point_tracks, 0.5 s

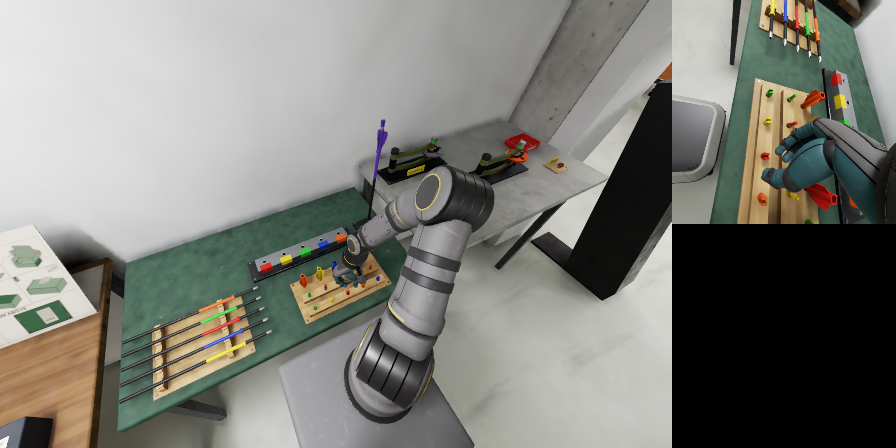R 45 192 819, 40 67 63, -89 10 45, 23, tips 17 22 105, 18 57 105, 3 57 105. Base. Camera 824, 0 -65 -76
0: (334.2, 261.2, 0.744)
1: (355.1, 282.7, 0.810)
2: (343.0, 282.7, 0.829)
3: (0.017, 0.022, 0.105)
4: (0.018, 0.057, 0.105)
5: (0.003, 0.057, 0.105)
base: (0.000, 0.000, 0.000)

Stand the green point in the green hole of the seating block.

0: (305.1, 261.2, 0.696)
1: (316.5, 283.0, 0.785)
2: (303.0, 281.2, 0.790)
3: (0.017, 0.021, 0.105)
4: (0.017, 0.056, 0.106)
5: (0.004, 0.056, 0.105)
